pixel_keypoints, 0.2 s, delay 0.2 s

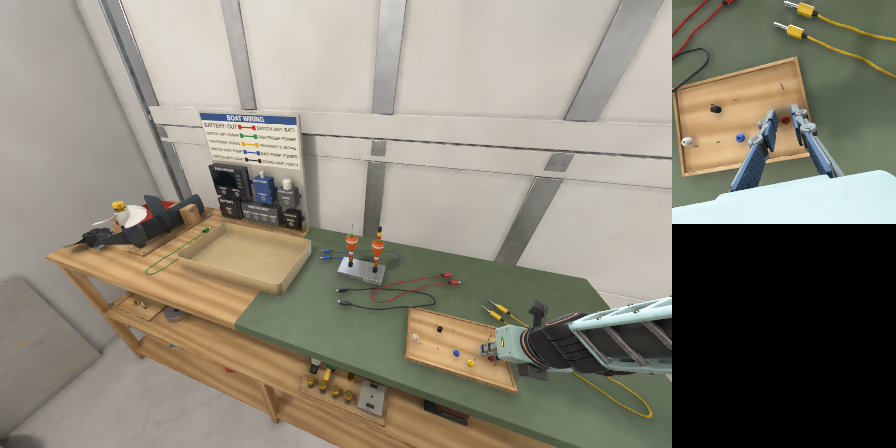R 402 328 570, 12 54 83, 96 15 -23, 25. Camera 616, 0 -85 -53

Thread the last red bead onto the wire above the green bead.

R682686502649689498662694504
